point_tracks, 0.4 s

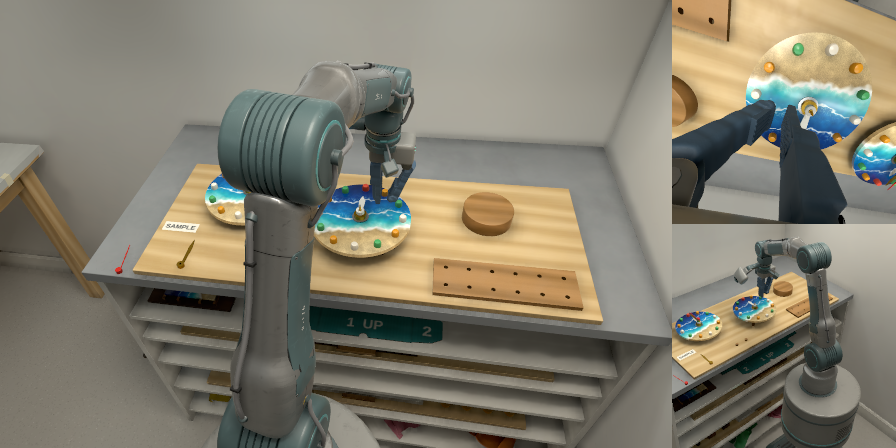R 94 -60 980, 4 68 73, -98 -11 16, 13. Base. Camera 789, -5 -71 -71
0: (382.0, 147.8, 0.892)
1: (388.3, 194.8, 0.977)
2: (372.5, 193.3, 0.982)
base: (0.000, 0.000, 0.000)

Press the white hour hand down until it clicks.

0: (408.1, 163.4, 0.911)
1: (412.8, 209.6, 0.993)
2: (397.1, 208.0, 0.999)
